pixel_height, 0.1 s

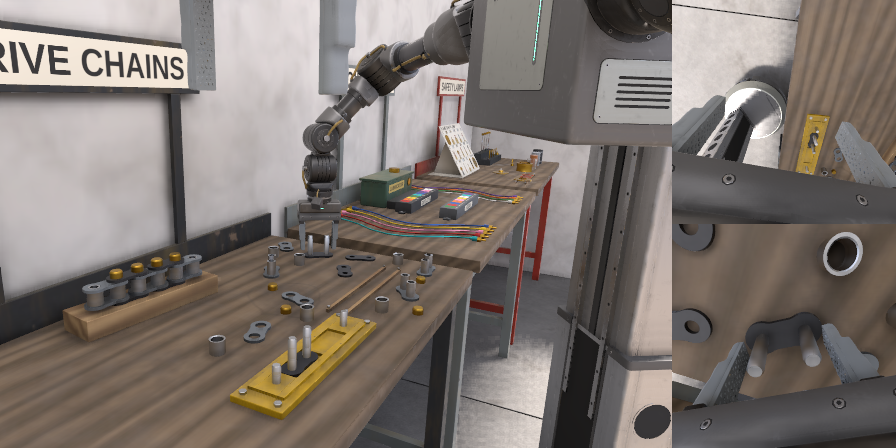R -36 407 1346, -1 100 0, -98 -1 -18, 73. L -52 -9 377, 0 100 0, -83 0 56, 110. Base. Camera 440, 1 25 97, 100 -3 0

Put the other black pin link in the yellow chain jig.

R317244032500500500460 L261074448 B500500500
